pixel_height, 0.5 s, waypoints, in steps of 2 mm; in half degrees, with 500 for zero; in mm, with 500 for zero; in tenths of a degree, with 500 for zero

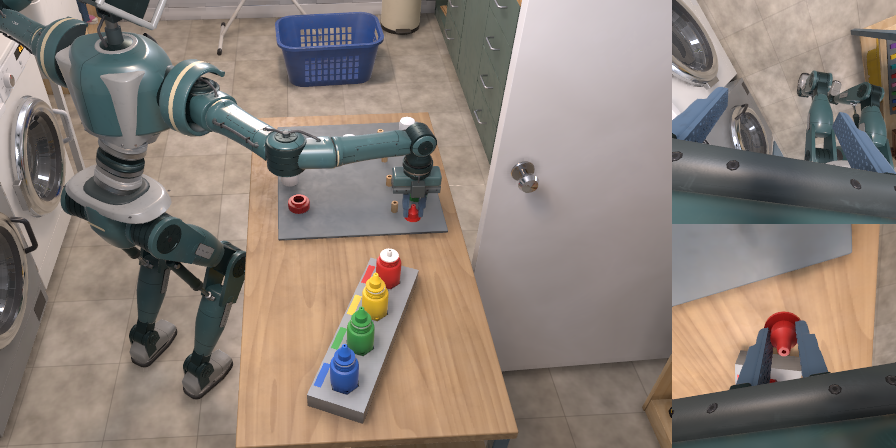R 186 1101 1235, 0 100 -3, 100 0 3, 25. L -711 940 1912, 0 100 1, 85 0 -52, 110. Base. Camera 2017, 0 68 73, 100 0 0

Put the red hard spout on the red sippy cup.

R397226487500501500496 L099021538 B500500500
